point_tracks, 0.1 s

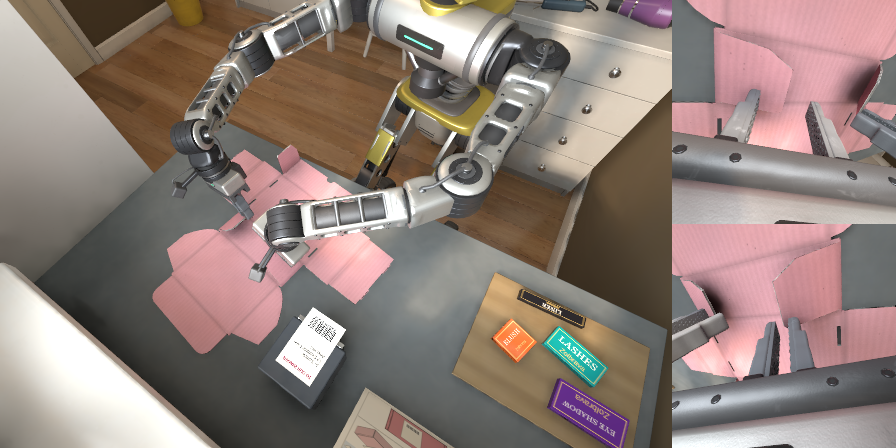R -211 -28 768, 29 66 70, -69 -36 63, 12. L -132 51 736, -25 24 94, -71 -70 -1, 51. Base. Camera 1459, -5 -49 -87
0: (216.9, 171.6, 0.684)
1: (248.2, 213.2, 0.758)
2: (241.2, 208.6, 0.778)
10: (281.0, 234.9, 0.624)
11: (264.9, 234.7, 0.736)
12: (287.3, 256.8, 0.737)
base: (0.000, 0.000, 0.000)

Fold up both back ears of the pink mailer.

0: (232.2, 151.2, 0.674)
1: (256.7, 193.4, 0.760)
2: (251.5, 190.0, 0.771)
10: (281.4, 218.7, 0.619)
11: (265.7, 222.7, 0.736)
12: (296.5, 251.8, 0.725)
